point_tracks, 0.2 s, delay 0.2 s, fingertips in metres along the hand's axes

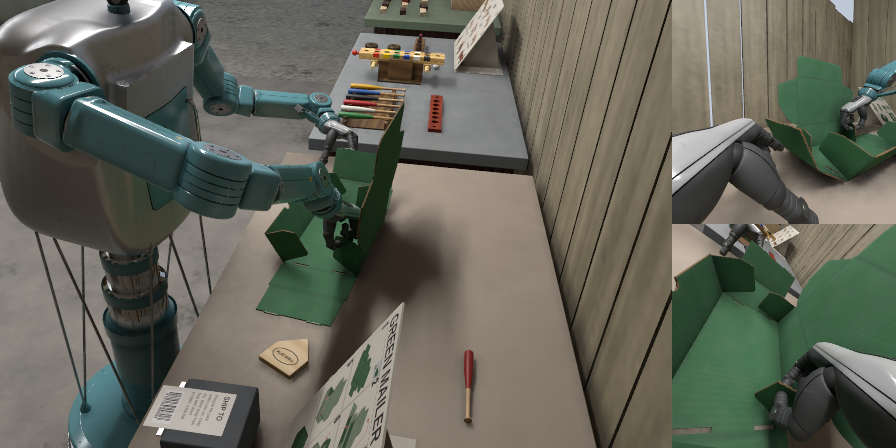R 14 50 1299, -1 86 52, 75 -33 57, 0, tips 18 37 107, 19 50 109, 6 45 61. L 9 -158 1606, -12 94 -33, -85 8 52, 64, tips 15 8 124, 15 -98 126, 6 -44 75. Base. Camera 777, 3 -85 -53
0: (343.0, 196.7, 1.237)
1: (338.3, 248.1, 1.293)
2: (345.3, 244.8, 1.305)
3 thumb: (0.018, 0.037, 0.107)
4 index: (0.019, 0.050, 0.109)
5 middle: (0.006, 0.045, 0.061)
10: (343.5, 122.1, 1.645)
11: (324.9, 164.7, 1.628)
12: (352.1, 160.6, 1.584)
13 thumb: (0.015, 0.008, 0.124)
14 index: (0.015, -0.098, 0.126)
15 middle: (0.006, -0.044, 0.075)
base: (0.000, 0.000, 0.000)

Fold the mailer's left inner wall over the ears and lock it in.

0: (342.7, 198.5, 1.239)
1: (337.8, 249.7, 1.296)
2: (344.8, 246.3, 1.307)
3 thumb: (0.020, 0.055, 0.098)
4 index: (0.025, 0.029, 0.087)
5 middle: (0.006, 0.045, 0.062)
10: (343.7, 122.2, 1.645)
11: (320.0, 165.6, 1.636)
12: (357.7, 159.9, 1.575)
13 thumb: (0.015, 0.012, 0.123)
14 index: (0.021, -0.106, 0.124)
15 middle: (0.004, -0.105, 0.125)
